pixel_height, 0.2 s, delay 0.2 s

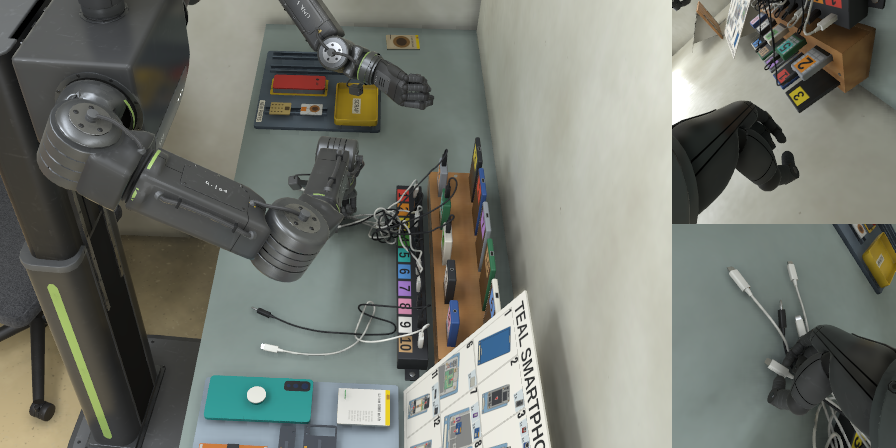R 0 1103 1081, 5 92 -40, -1 40 92, 7, tips 15 25 91, 15 53 91, 6 37 62, -8 34 55, -17 33 50. L 192 917 1272, 98 14 12, -12 0 99, 6, tips 14 -26 90, 15 -53 92, 5 -37 62, -9 -34 55, -18 -32 50. Base. Camera 1109, 0 71 71, 100 0 0

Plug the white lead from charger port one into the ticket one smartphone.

R333229004504503507501i500502501m500500500r500500500l500500500 L433092191500500500501t500500500i500500499m500500500r500500499l501500499 B500500500
